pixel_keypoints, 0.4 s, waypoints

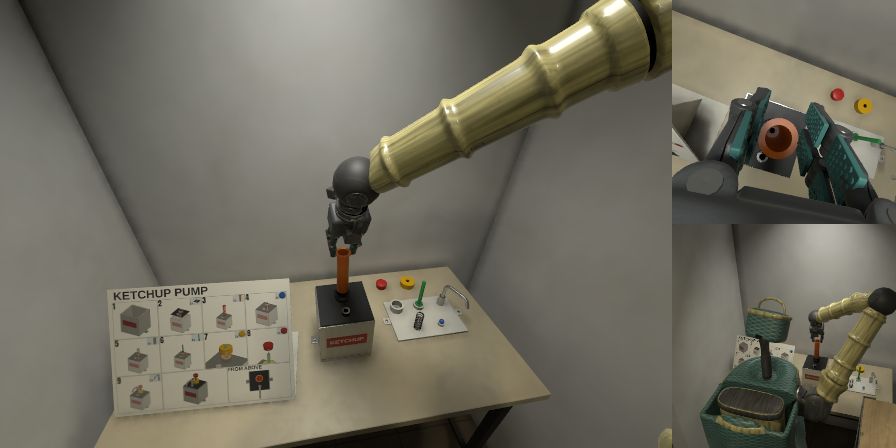R 15 50 625, -10 53 84, 98 -11 18, 38. Camera 694, 0 -86 -51

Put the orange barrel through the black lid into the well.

R511532573501563567508561556
